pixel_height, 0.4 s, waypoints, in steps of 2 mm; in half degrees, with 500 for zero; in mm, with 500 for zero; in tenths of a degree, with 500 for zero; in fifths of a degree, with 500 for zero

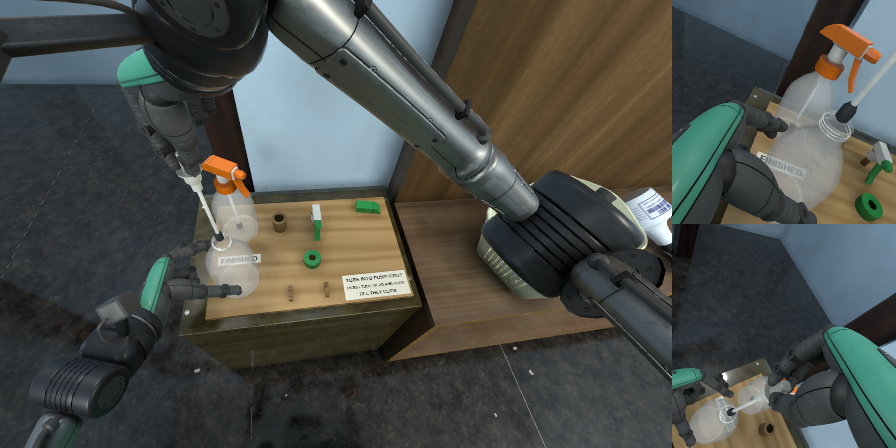R -141 222 229, -5 100 1, -72 -5 69, 3, tips 15 38 125, 24 56 126, 6 57 125, -10 43 56, -22 42 51. L -159 458 217, 69 53 50, 60 -2 -80, 89, tips 15 5 125, 24 -99 126, 7 -100 125, -10 -40 66, -21 -39 59. Base. Head -10 25. Camera 976, 7 82 57, 100 -9 0

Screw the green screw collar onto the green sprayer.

R201195347499500501497t502512496i498491497m500495498r500499501l501500500 L227264255499501499501t500503500i500499500m500499500r500500500l500500501 B500499500 E501500
